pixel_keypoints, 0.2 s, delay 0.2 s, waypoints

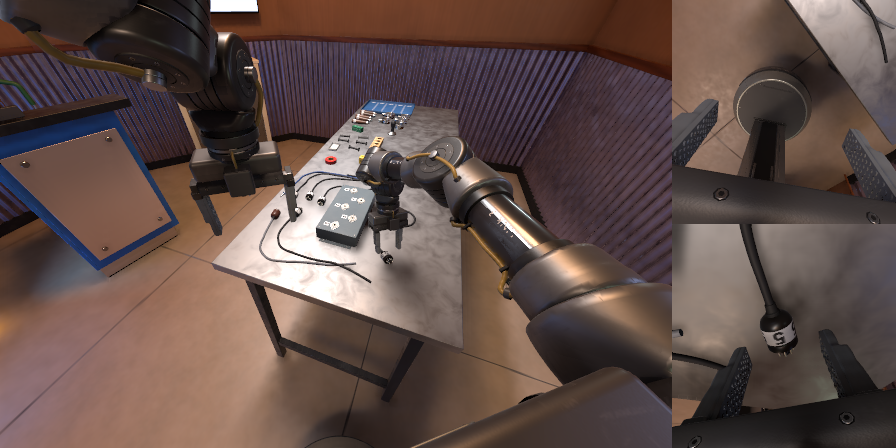R 167 74 770, 9 92 38, 96 -18 21, 60. L -133 -7 398, 0 74 67, 96 -18 21, 110. Camera 627, 0 -74 -67

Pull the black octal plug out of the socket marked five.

R554439417542502421566494423 L399390499
